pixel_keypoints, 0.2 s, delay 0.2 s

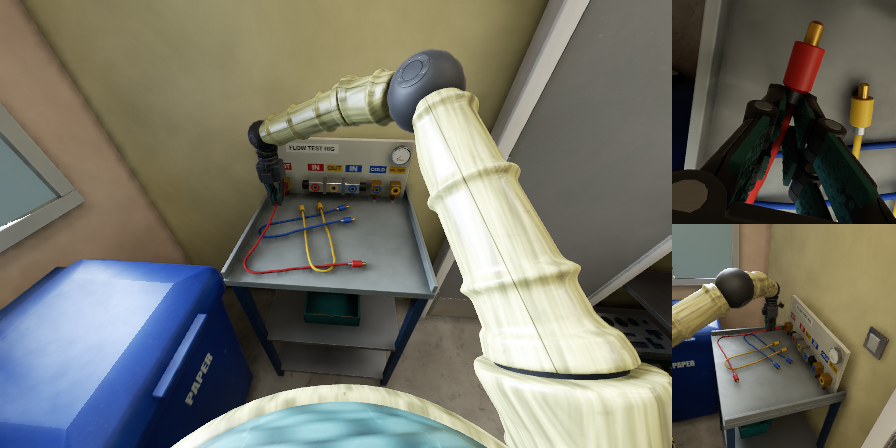R -216 -96 832, 1 73 68, 100 4 -6, 10. Base. Head -4 40. Camera 533, 0 -76 -65

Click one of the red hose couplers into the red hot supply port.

R436416507439458507444458508 B500500500 E501500
